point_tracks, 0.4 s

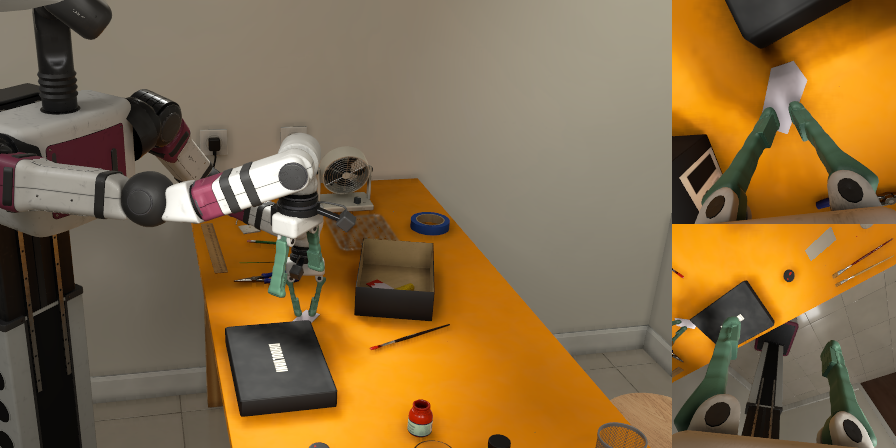R -65 87 1433, -3 91 40, -53 33 -78, 100. L -71 198 1988, -1 97 23, -100 0 -6, 15. Camera 1761, 3 -91 -40
0: (297.3, 208.9, 1.385)
1: (316.0, 262.2, 1.480)
2: (275.0, 289.1, 1.386)
10: (304.3, 258.7, 1.960)
11: (296.7, 308.8, 1.987)
12: (311.6, 308.6, 1.989)

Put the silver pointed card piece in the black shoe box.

0: (297.9, 208.6, 1.386)
1: (316.6, 262.0, 1.481)
2: (275.6, 288.8, 1.387)
10: (289.8, 257.6, 1.971)
11: (280.3, 305.3, 2.008)
12: (294.4, 307.5, 2.000)
